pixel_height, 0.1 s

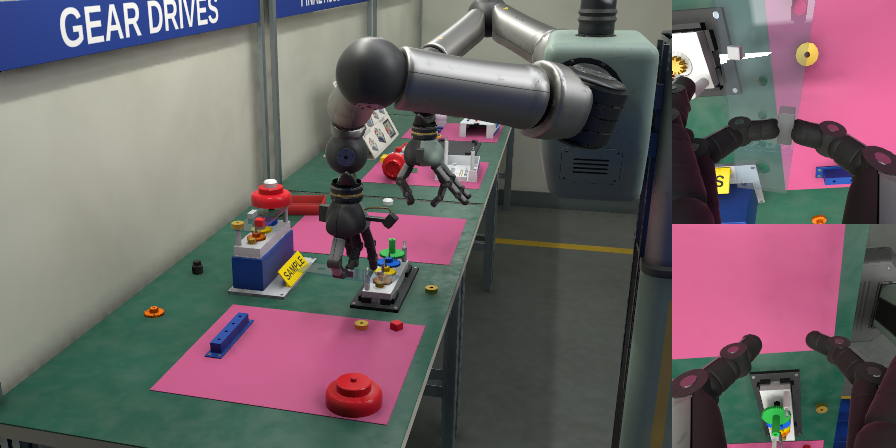R 197 521 1731, 0 100 0, 96 0 -28, 37, tips 0 -28 145, 23 102 130, 0 26 147, -23 101 131. L 14 549 1338, -1 100 -1, -41 -1 -91, 7, tips 0 14 128, 23 -78 145, 0 -11 130, -23 -87 141. Base. Camera 642, 0 32 95, 100 1 0

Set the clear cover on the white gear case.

R422198121500500500501t500500500i500502499m500500500r500502498 L350268097501518500493t500497497i500500500m500508496r500500500 B500500500
